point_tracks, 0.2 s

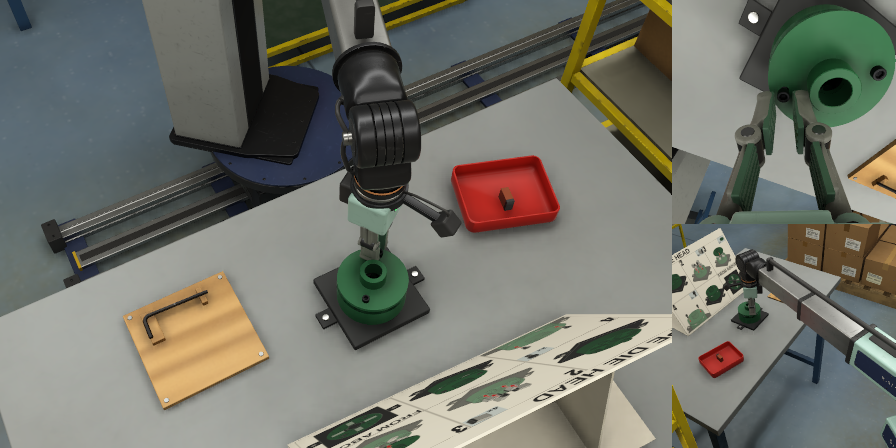R 52 29 1029, -1 56 83, -46 73 -50, 14. Base. Camera 944, 1 -56 -83
0: (377.9, 191.3, 0.930)
1: (378.7, 234.9, 1.038)
2: (367.7, 253.7, 1.021)
base: (0.000, 0.000, 0.000)

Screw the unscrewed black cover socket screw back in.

0: (378.8, 191.4, 0.930)
1: (377.4, 238.9, 1.034)
2: (370.6, 249.8, 1.024)
